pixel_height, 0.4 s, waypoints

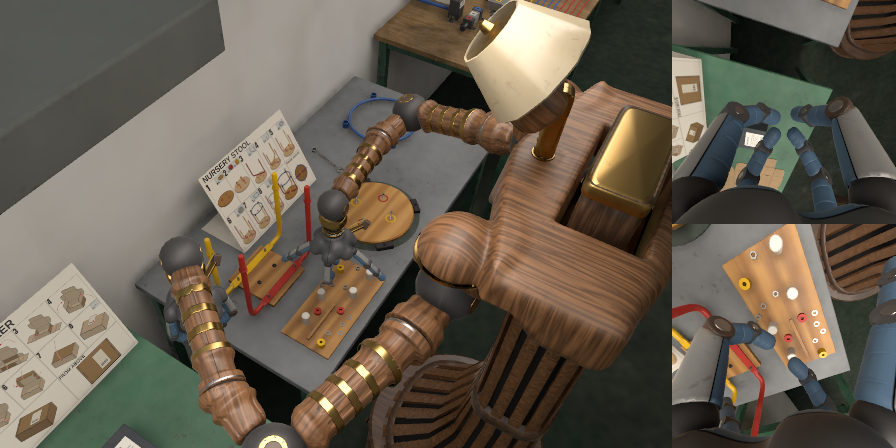R 1 1416 1053, 1 100 0, -23 0 -97, 31, tips 0 -29 163, 144 0 159, 0 21 160, -146 0 158. L -289 1190 705, 0 100 0, 89 0 46, 27, tips 0 27 176, 20 0 174, 0 -20 174, -20 0 174. Base. Camera 1579, 1 75 66, 100 -1 0

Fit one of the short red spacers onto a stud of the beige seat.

R340304046500491500504t500502499i502500498m500505504r499500499 L204333389500500500512t500503504i509500505m500491505r491500505 B500500500
